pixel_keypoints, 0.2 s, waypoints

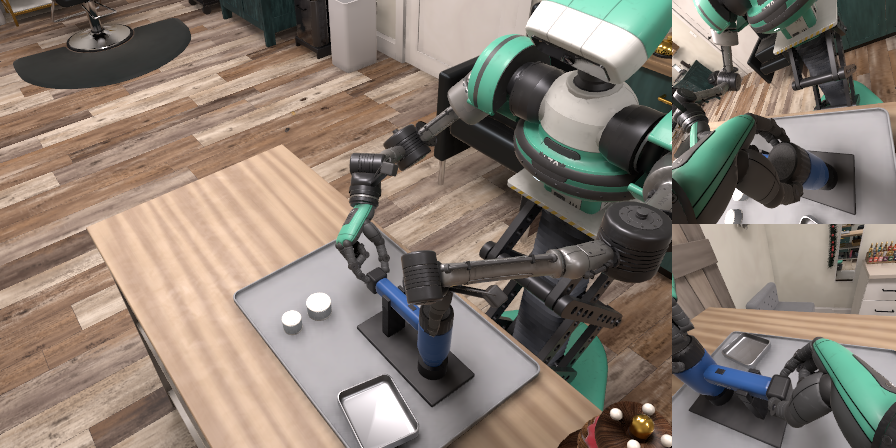R 76 96 1127, 45 89 5, -81 43 -40, 19, tips 15 23 124, 15 68 125, 6 45 63, -10 43 56, -22 42 51. L 176 155 989, 5 74 67, -33 64 -69, 55, tips 15 -12 124, 24 -81 125, 6 -82 125, -10 -40 66, -21 -39 60. Base. Camera 957, -6 -75 -66

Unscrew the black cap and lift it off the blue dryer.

R510490500542567498532575503t502519495i502483495m500500501r500500500l501500501 L605560500600652505600613495t502469494i499512499m500514497r500500497l500500498 B500500500
